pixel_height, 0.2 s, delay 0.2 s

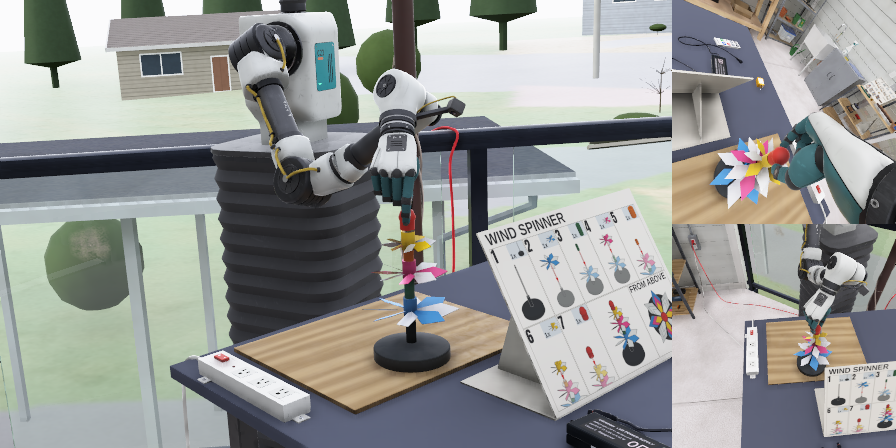R 102 325 1368, 1 100 0, -16 0 -99, 14, tips 15 26 124, 16 67 125, 7 43 64, -10 41 57, -22 41 52. Base. Camera 595, -1 24 97, 100 6 0

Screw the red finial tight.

R406213270500507501503t500498500i500500500m500500501r500500501l500500501 B500500500
